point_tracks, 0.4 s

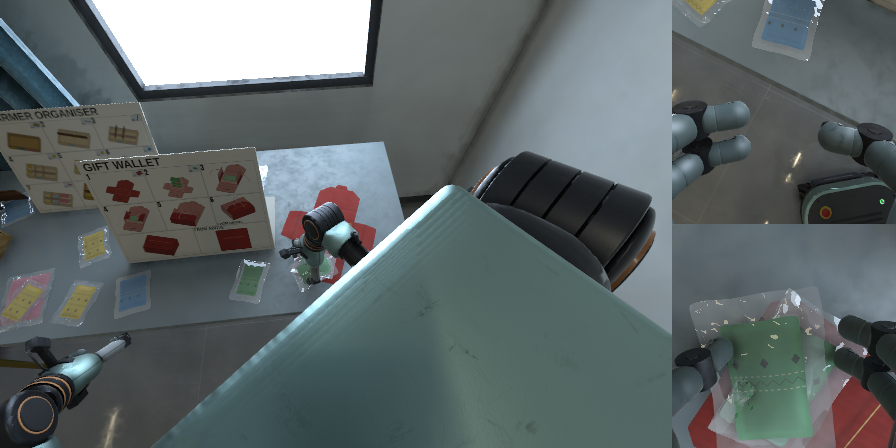R -90 121 798, -27 53 80, -40 -82 41, 67, tips 0 -43 143, 12 43 144, -12 41 144. L -468 249 565, -29 -2 96, 86 -44 26, 40, tips 0 29 130, 12 -28 131, -12 -28 131. Base. Camera 1548, 0 -50 -86
0: (311.8, 246.1, 0.702)
1: (308.7, 280.0, 0.781)
2: (297.7, 252.7, 0.816)
3: (0.000, -0.043, 0.143)
4: (0.012, 0.043, 0.144)
5: (-0.012, 0.041, 0.144)
10: (62.7, 380.6, 0.451)
11: (116.2, 339.4, 0.573)
12: (83.9, 356.0, 0.558)
13: (0.000, 0.029, 0.130)
14: (0.012, -0.028, 0.131)
15: (-0.012, -0.028, 0.131)
base: (0.000, 0.000, 0.000)

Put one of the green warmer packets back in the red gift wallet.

0: (312.9, 248.0, 0.699)
1: (310.5, 284.9, 0.773)
2: (297.9, 251.8, 0.817)
3: (0.000, -0.054, 0.147)
4: (0.012, 0.048, 0.147)
5: (-0.012, 0.052, 0.148)
10: (62.9, 380.5, 0.451)
11: (116.3, 339.3, 0.573)
12: (83.9, 355.9, 0.558)
